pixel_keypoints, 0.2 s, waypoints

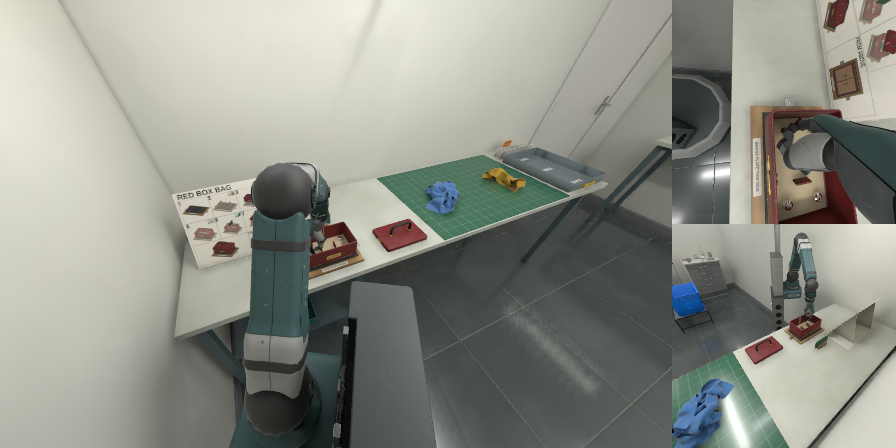R -31 93 844, 56 75 35, -74 26 62, 0, tips 33 78 95, 29 113 120, 5 41 64. Base. Head -83 41. Camera 723, 0 -75 -66

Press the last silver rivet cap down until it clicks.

R472501503493535502489537502t501500500i501497501m500500500 B500500500
